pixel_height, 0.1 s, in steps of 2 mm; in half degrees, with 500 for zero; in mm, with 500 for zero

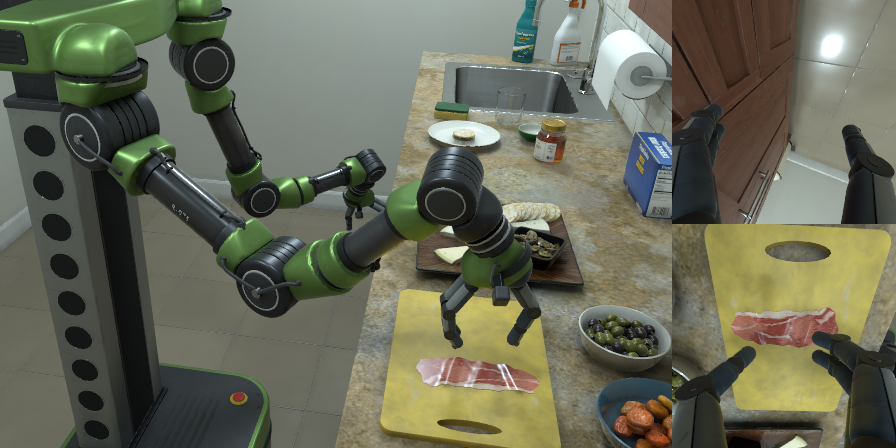R 219 573 743, 0 100 0, -100 0 4, 62, tips 0 -40 145, 12 38 146, -12 38 146. L 131 971 1797, 38 88 28, -92 33 22, 126, tips 0 75 145, 12 -74 147, -12 -74 147. Camera 1565, 1 48 88, 100 -2 0

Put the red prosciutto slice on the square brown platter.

R484334495500500500501t500501499i500500500m500500500 L371221297500500500500
